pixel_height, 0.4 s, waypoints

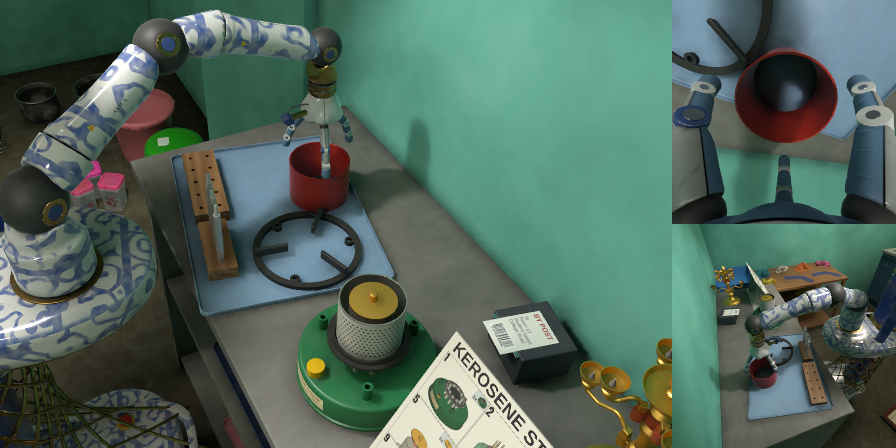R 1 921 1248, 0 100 -1, -16 1 99, 142, tips 0 -82 147, 71 41 147, -71 41 147. Base. Camera 1052, 3 68 74, 100 -4 0

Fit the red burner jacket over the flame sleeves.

R319157106500500500497t500502501i497499501m504498501
